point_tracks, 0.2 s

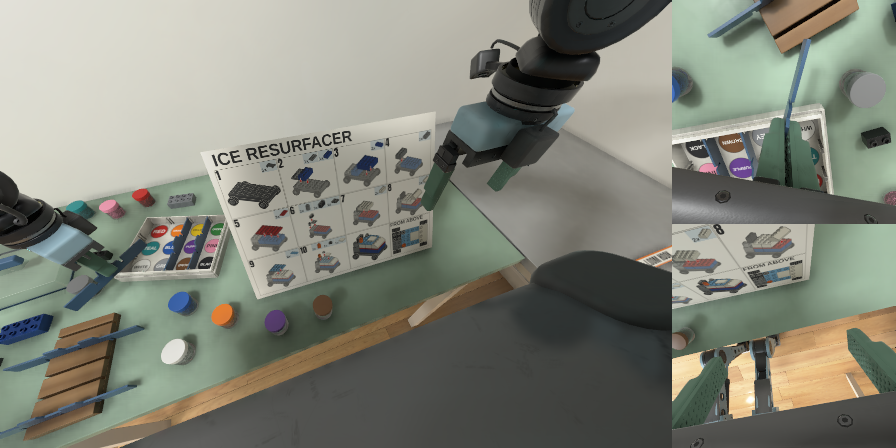R 189 -49 328, 0 60 80, 95 -26 19, 110. L -432 82 417, -1 61 80, -93 -30 21, 2. Base. Camera 477, 0 -60 -80
0: (516.8, 106.5, 0.232)
1: (425.2, 200.3, 0.316)
2: (499.2, 179.7, 0.341)
10: (35.5, 229.8, 0.322)
11: (99.2, 265.2, 0.420)
12: (107.6, 269.3, 0.415)
base: (0.000, 0.000, 0.000)

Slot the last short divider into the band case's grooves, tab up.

0: (516.8, 106.5, 0.233)
1: (425.3, 200.3, 0.316)
2: (499.1, 179.7, 0.341)
10: (68.9, 204.7, 0.360)
11: (119.8, 243.5, 0.457)
12: (129.1, 244.5, 0.455)
